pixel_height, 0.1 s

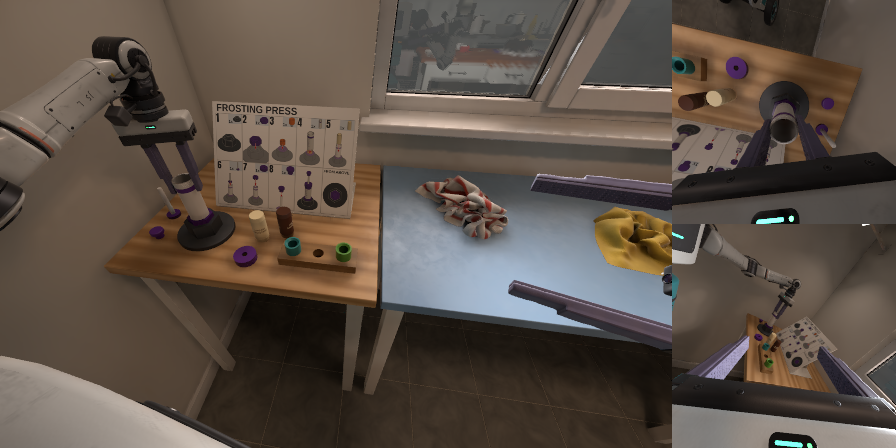R 229 205 204, -85 15 51, 41 -43 80, 128. L -360 346 503, 0 100 0, -98 0 -21, 45. Base. Camera 498, 0 68 73, 100 0 0

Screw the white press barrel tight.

R534232293 L185185153500500501512 B500500500
